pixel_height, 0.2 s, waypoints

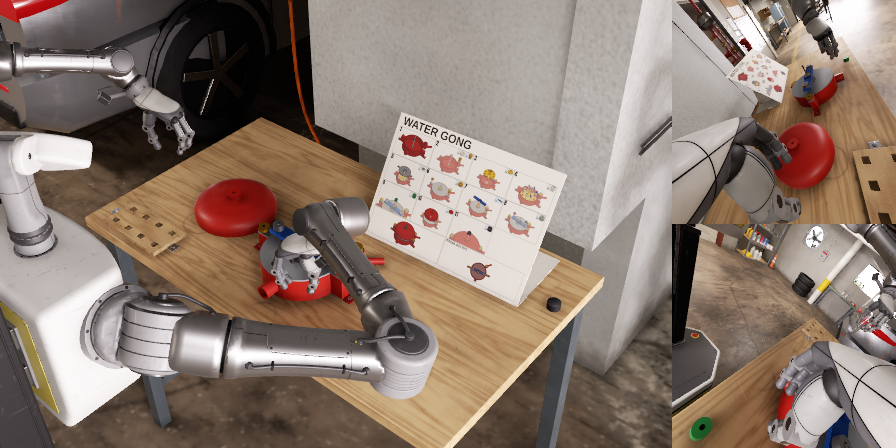R -119 1176 1288, 0 100 2, -89 -1 47, 40, tips 14 23 134, 26 79 136, 6 79 136, -11 43 71. L -441 1096 1707, 0 100 0, -98 0 21, 46, tips 13 -19 134, 26 -81 135, 7 -82 136, -11 -43 71. Base. Camera 1273, -2 62 78, 100 3 0

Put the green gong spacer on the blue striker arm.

R302307071499499500501t500500500i500500500m500500500r500501499 L169145177500499500501t500500500i500500501m500500500r500500499 B500500501
